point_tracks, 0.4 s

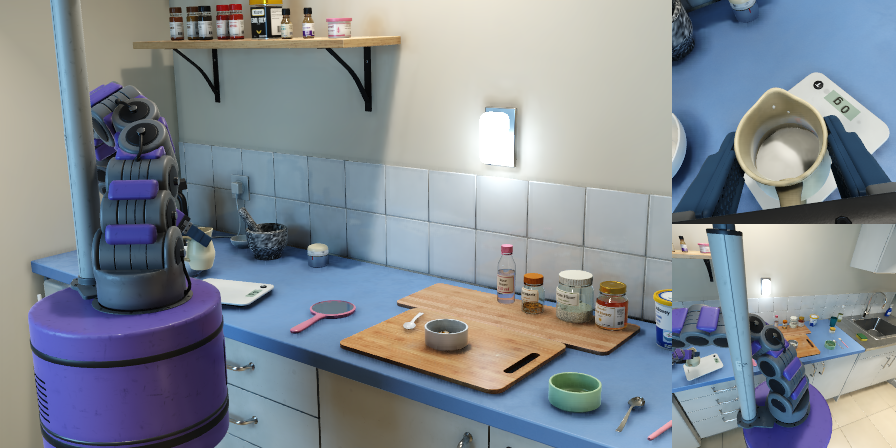R -355 35 2170, 64 51 58, 58 18 -80, 64. Base. Camera 1613, -3 -97 -24
0: (162.8, 213.0, 2.100)
1: (190.9, 233.6, 2.203)
2: (205.3, 239.8, 2.136)
base: (0.000, 0.000, 0.000)

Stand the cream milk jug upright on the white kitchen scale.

0: (167.3, 214.0, 2.108)
1: (195.6, 234.9, 2.207)
2: (208.7, 240.3, 2.148)
